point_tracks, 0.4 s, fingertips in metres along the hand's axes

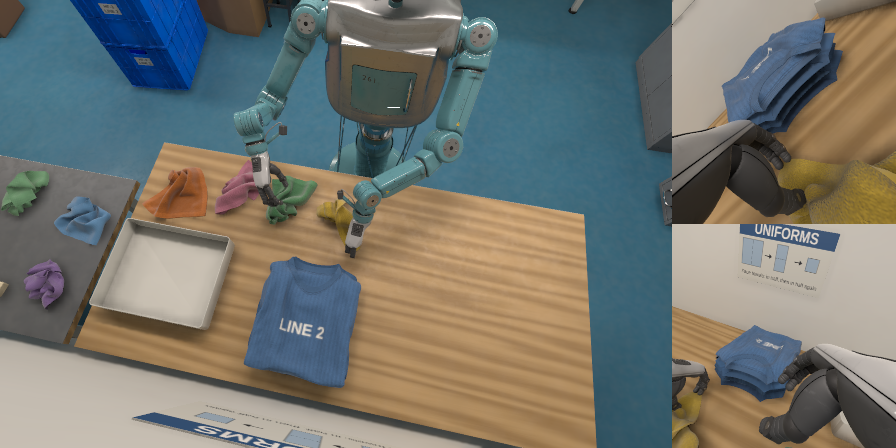R -165 -95 1093, 45 50 74, -24 86 -44, 50, tips 15 14 124, 21 79 125, 4 79 125. L 58 64 1238, 3 29 96, 25 -93 28, 40, tips 15 -20 124, 21 -74 125, 4 -74 125. Base. Camera 1982, -1 -37 -93
0: (256.0, 167.3, 1.005)
1: (284.0, 182.3, 1.108)
2: (276.8, 201.3, 1.078)
3 thumb: (0.015, 0.014, 0.124)
4 index: (0.021, 0.079, 0.125)
5 middle: (0.004, 0.079, 0.125)
10: (352.6, 232.2, 1.123)
11: (354.1, 233.4, 1.246)
12: (349.9, 249.8, 1.230)
13 thumb: (0.015, -0.020, 0.124)
14 index: (0.021, -0.074, 0.125)
15 middle: (0.004, -0.074, 0.125)
base: (0.000, 0.000, 0.000)

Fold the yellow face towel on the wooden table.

0: (256.0, 167.3, 1.005)
1: (284.0, 182.2, 1.108)
2: (276.8, 201.4, 1.078)
4 index: (0.021, 0.080, 0.125)
10: (352.4, 233.3, 1.133)
11: (353.9, 234.4, 1.256)
12: (349.8, 250.7, 1.239)
